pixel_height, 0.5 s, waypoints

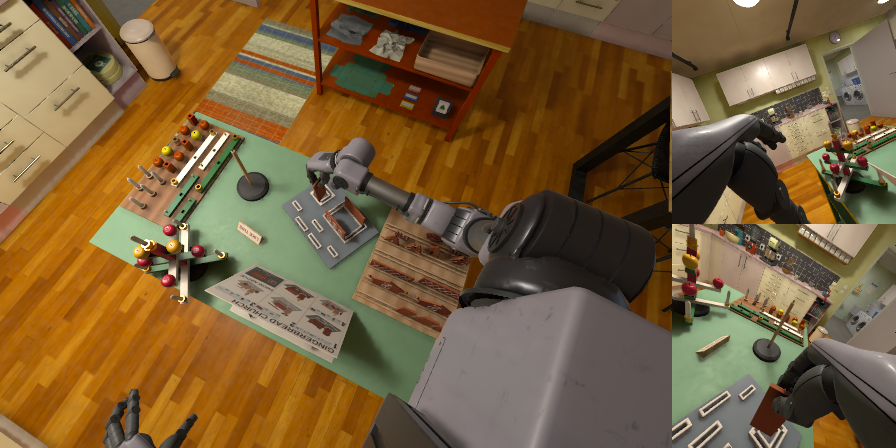R -60 791 448, -11 99 -9, -83 -4 55, 1, tips 15 38 124, 21 54 126, 5 54 125, -12 43 56, -28 40 50. L -324 607 -137, -28 82 50, 79 49 -37, 96, tips 15 12 123, 26 -105 124, 5 -106 125, -16 -106 122, -40 -102 103. Base. Head -59 69. Camera 1001, 0 93 36, 100 0 0

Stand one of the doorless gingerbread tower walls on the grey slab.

R315170161496533506499t502516494i499490496m500493497r500500500l500499501 L160410394 B500500500 E500500
